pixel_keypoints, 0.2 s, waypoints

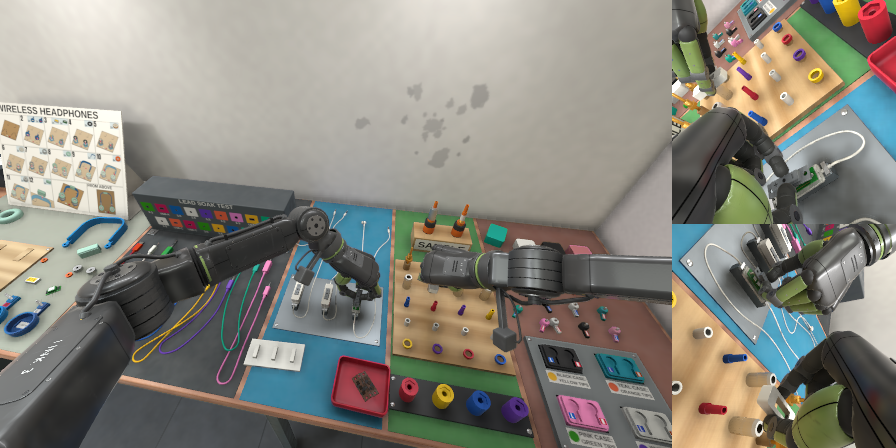R 210 122 607, 15 33 93, -95 -22 23, 6, tips 15 32 124, 16 60 126, 6 45 63, -10 43 56, -22 42 51. L 52 166 640, 3 74 67, -98 -11 17, 1, tips 18 -34 107, 19 -55 108, 6 -45 65, -10 -42 58, -22 -41 52. Base. Camera 585, 0 -74 -67

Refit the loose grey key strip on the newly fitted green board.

R608570500601585501592582499t501509498i501490497m500500500r500500500l500500500 L523557502518608500525608503t500496497i500504498m500500500r500500500l501501500 B500500500
